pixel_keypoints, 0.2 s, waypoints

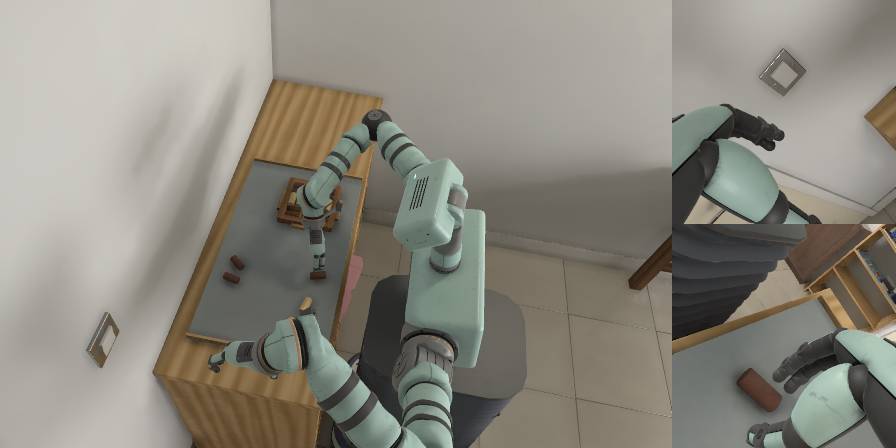R -53 103 1556, -7 56 82, 9 83 -56, 40, tips 12 13 105, 18 65 106, 3 65 105. L -158 255 941, -7 60 79, 98 18 -6, 81, tips 13 10 103, 18 -89 104, 3 -90 105. Base. Camera 1367, 7 -60 -80

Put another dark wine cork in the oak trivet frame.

R484531497480551497483582493t500500500i500500500m500501500 L404670500437723500382706500 B500500500
